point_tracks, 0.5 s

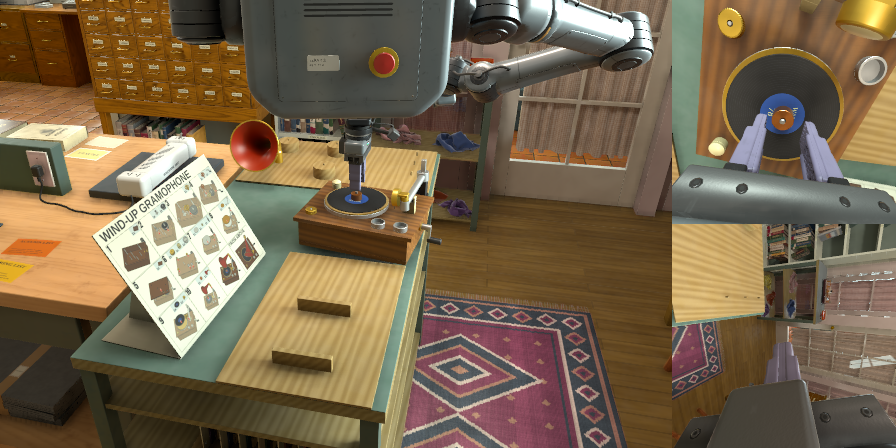R 268 -346 1550, 0 -2 100, -8 -100 -2, 0. L 55 -111 1511, 0 87 49, -26 47 -84, 40. Base. Camera 798, -1 -87 -49
0: (443.9, 83.2, 1.430)
1: (435.9, 96.8, 1.550)
2: (435.3, 89.3, 1.549)
10: (357.2, 136.6, 1.452)
11: (353.8, 185.2, 1.486)
12: (359.0, 175.7, 1.536)
base: (0.000, 0.000, 0.000)

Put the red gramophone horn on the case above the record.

0: (443.6, 83.5, 1.430)
1: (435.5, 97.1, 1.550)
2: (434.9, 89.6, 1.549)
10: (356.6, 136.8, 1.452)
11: (353.2, 185.4, 1.486)
12: (358.4, 175.9, 1.536)
base: (0.017, 0.069, -0.212)
